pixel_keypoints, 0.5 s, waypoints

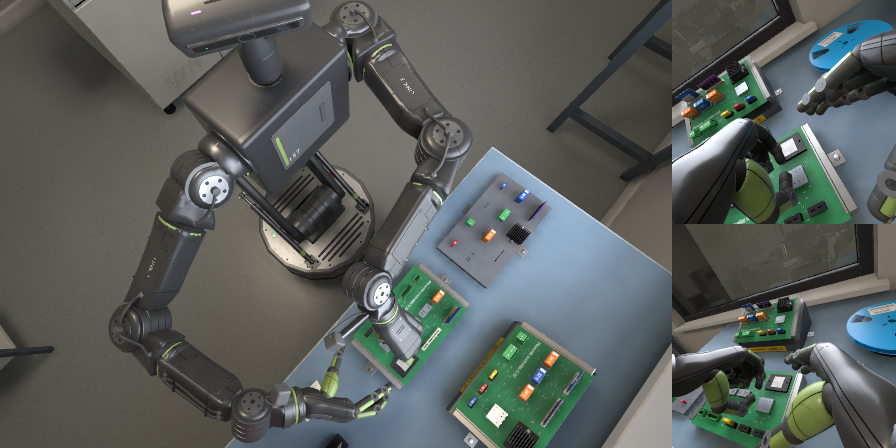R 53 285 684, 58 -48 65, 76 61 -23, 96, tips 15 -12 123, 21 106 124, 4 106 125, -13 107 122, -28 104 102. L 112 252 728, -3 37 93, -74 -63 23, 3, tips 18 -34 106, 18 -60 108, 6 -43 72, -10 -40 65, -21 -39 59. Base. Camera 842, -6 -28 -96

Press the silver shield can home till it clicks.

R489792501 L563672511544666513559688507t499514501i498487500m500500502r500500501l500500500 B500500500
